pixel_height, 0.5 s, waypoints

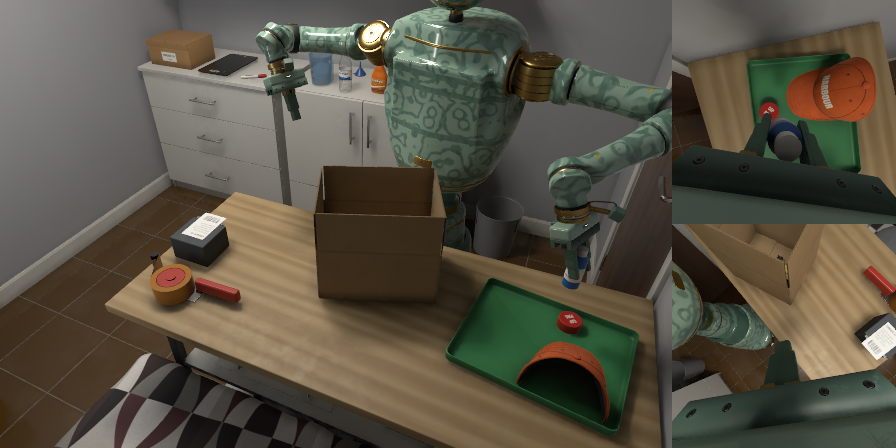R -127 567 1283, 26 90 -35, -80 0 -60, 0. L 516 723 792, 23 92 -31, -80 -1 -61, 35. Base. Camera 919, -1 60 80, 100 2 0

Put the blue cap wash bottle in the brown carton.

R295115351 L523225289500576501497 B500500500
